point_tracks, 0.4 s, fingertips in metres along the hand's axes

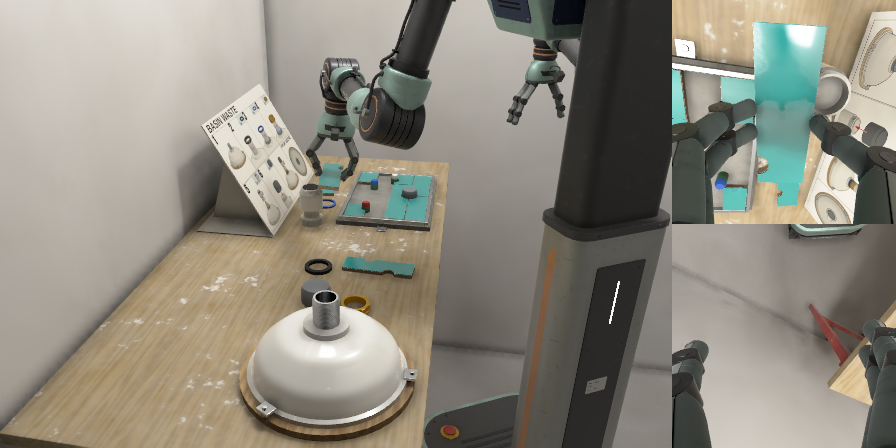R 533 -288 1605, 1 90 43, -95 15 -28, 126, tips 0 -75 146, 12 74 147, -12 74 147. L -11 -125 1449, -9 89 45, -99 -12 3, 43, tips 0 30 145, 12 -30 146, -12 -30 146. Base. Camera 643, -1 -90 -43
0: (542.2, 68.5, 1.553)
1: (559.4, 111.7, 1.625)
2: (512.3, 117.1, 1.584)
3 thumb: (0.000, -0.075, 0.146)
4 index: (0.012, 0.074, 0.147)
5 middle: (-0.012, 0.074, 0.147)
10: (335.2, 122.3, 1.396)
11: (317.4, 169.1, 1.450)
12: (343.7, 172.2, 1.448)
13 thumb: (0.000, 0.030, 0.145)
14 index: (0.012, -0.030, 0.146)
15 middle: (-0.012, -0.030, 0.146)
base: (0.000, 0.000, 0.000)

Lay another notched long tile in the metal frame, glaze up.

0: (542.4, 68.6, 1.553)
1: (559.6, 111.8, 1.625)
2: (512.5, 117.2, 1.584)
10: (362.6, 115.5, 1.489)
11: (346.4, 159.2, 1.545)
12: (365.1, 162.5, 1.541)
13 thumb: (0.000, 0.018, 0.142)
14 index: (0.012, -0.020, 0.144)
15 middle: (-0.012, -0.020, 0.144)
